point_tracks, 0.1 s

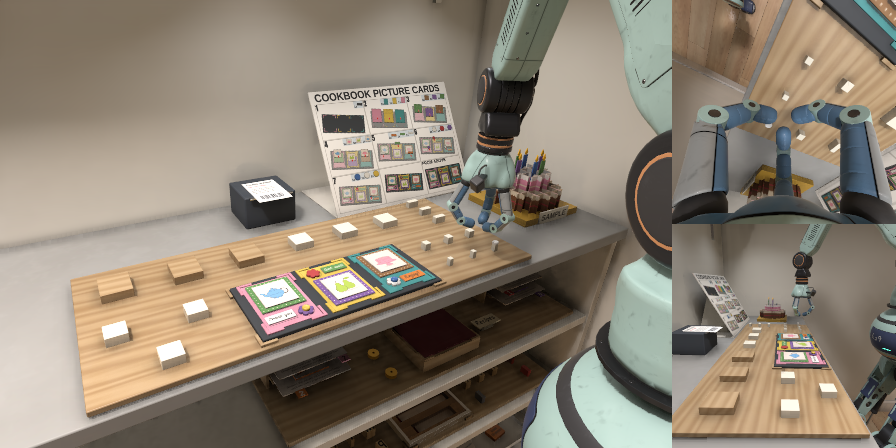R 272 5 868, -3 90 44, -50 -39 77, 19, tips 0 -17 133, 15 9 133, -15 8 133. Base. Camera 460, 2 -90 -44
0: (489.4, 165.5, 0.816)
1: (486.0, 230.0, 0.853)
2: (470.8, 221.9, 0.883)
3: (0.000, -0.017, 0.133)
4: (0.015, 0.009, 0.133)
5: (-0.015, 0.008, 0.133)
base: (0.000, 0.000, 0.000)

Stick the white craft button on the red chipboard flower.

0: (505.4, 166.1, 0.840)
1: (501.9, 228.7, 0.878)
2: (486.4, 220.8, 0.908)
3: (0.000, -0.018, 0.133)
4: (0.016, 0.009, 0.133)
5: (-0.016, 0.008, 0.133)
